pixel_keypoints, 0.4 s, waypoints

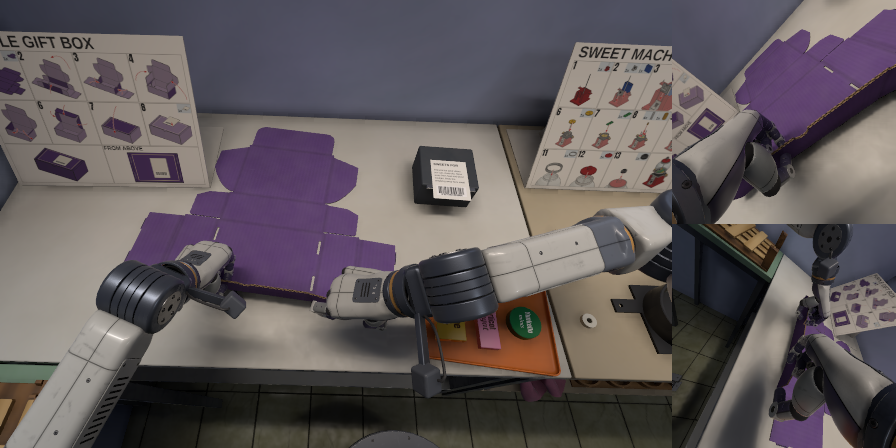R 22 155 540, -3 50 87, -98 -20 8, 26, tips 16 19 106, 16 75 107, 6 44 74, -10 40 66, -21 39 60. L -205 109 622, -4 54 84, -19 82 -54, 0, tips 18 -34 107, 20 -48 107, 6 -45 63, -10 -44 58, -22 -42 51. Camera 631, 3 -50 -87

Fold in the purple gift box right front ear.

R522616501530654501501643502t500500500i500500500m500500500r500500500l500500500 L371541503387594503391579503t502481488i504518485m500500499r500500499l500500500
